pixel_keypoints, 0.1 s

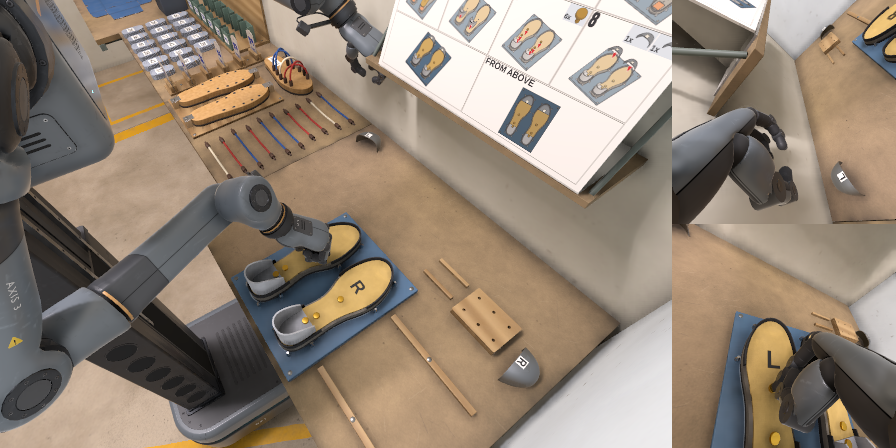R -55 62 747, -8 60 80, 99 -1 10, 0, tips 25 42 81, 23 43 122, 6 44 75, -13 40 67. L 83 -350 854, 21 46 86, -79 -43 43, 12, tips 17 -26 107, 26 -66 109, 6 -44 75, -13 -40 66. Base. Camera 1529, -6 -60 -79

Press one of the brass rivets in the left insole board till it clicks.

R466485475461541477471540478t499501499i501510503m500500500r500500500 L526211500527278501540284498t500500500i500500500m500500500r500500500 B500500500
